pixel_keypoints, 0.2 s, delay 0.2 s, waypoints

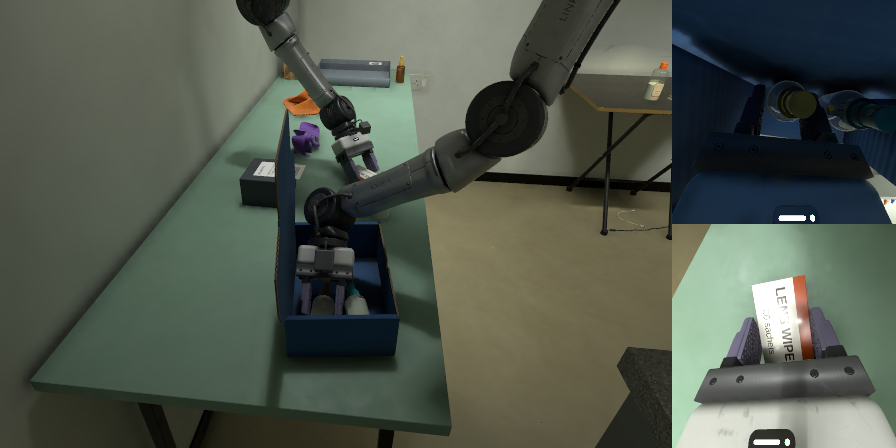R 75 -139 1157, 41 91 2, -76 36 -54, 59. L -23 144 728, -8 96 -26, 100 6 -7, 44. Base. Camera 1355, 1 -83 -56

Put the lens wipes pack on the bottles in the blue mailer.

R506351481535408480515418483 L491504484505609484467605484 B500500500
